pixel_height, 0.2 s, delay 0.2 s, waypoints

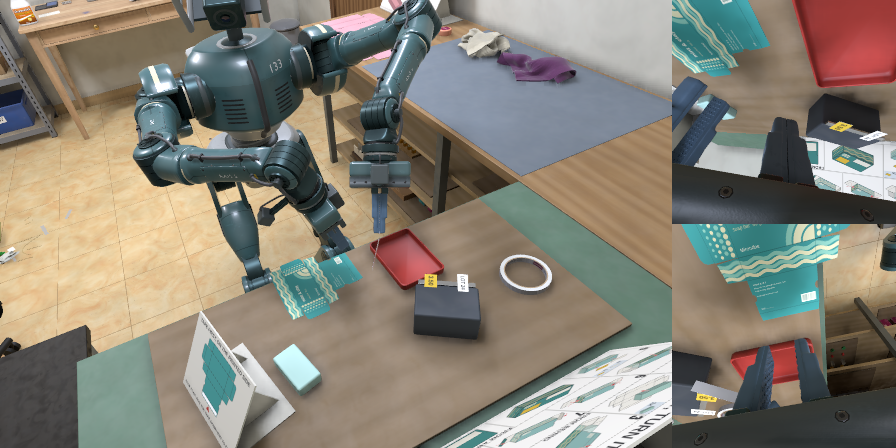R -50 580 612, 30 94 15, -44 0 90, 22. L 29 563 617, -8 77 -64, 100 3 -8, 0. Base. Camera 693, -6 66 75, 100 9 0

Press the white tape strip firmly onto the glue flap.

R338240105500501500478 L374231122512473540501 B500500500
